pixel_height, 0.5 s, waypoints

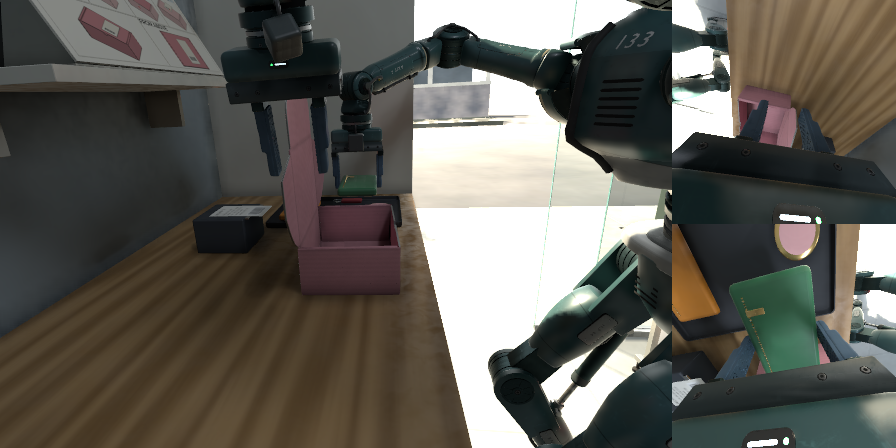R 42 195 877, 0 100 0, 99 0 -10, 84. L -46 70 434, 4 98 21, -100 3 8, 44. Base. Camera 303, -2 32 95, 100 5 0

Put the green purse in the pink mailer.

R355202112499497500495 L297161233 B500500500
